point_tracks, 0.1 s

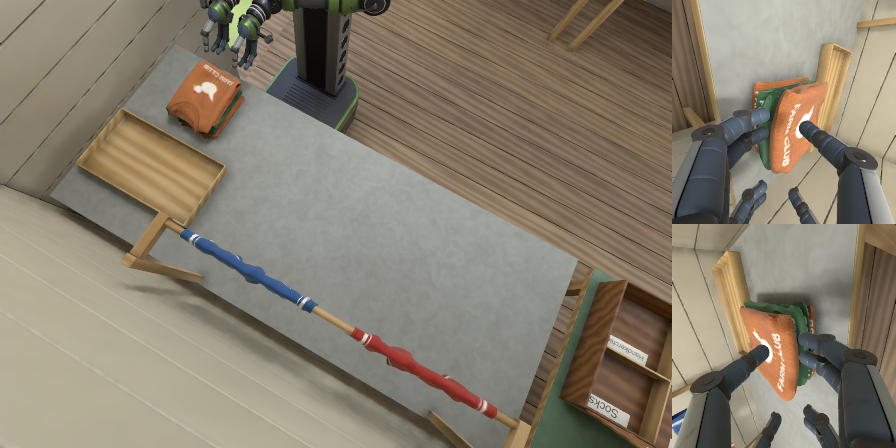R -431 -611 1190, -42 78 47, 32 -36 88, 32, tips 0 -25 145, 12 24 146, -12 24 146. L -331 -552 1180, -41 78 47, -31 36 -88, 32, tips 0 26 146, 12 -24 147, -12 -24 146. Base. Camera 1157, 5 -24 -97
0: (219.7, 10.0, 1.133)
1: (205.8, 46.3, 1.167)
2: (215.4, 47.7, 1.213)
3: (0.000, -0.025, 0.145)
4: (0.012, 0.024, 0.146)
5: (-0.012, 0.024, 0.146)
10: (249.2, 25.9, 1.124)
11: (234.5, 62.2, 1.157)
12: (243.0, 62.9, 1.203)
13: (0.000, 0.026, 0.146)
14: (0.012, -0.024, 0.147)
15: (-0.012, -0.024, 0.146)
base: (0.000, 0.000, 0.000)

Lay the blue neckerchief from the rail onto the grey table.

0: (217.5, 4.9, 1.112)
1: (205.4, 42.9, 1.155)
2: (215.3, 43.2, 1.199)
10: (247.6, 21.2, 1.104)
11: (234.2, 58.9, 1.145)
12: (243.1, 58.7, 1.190)
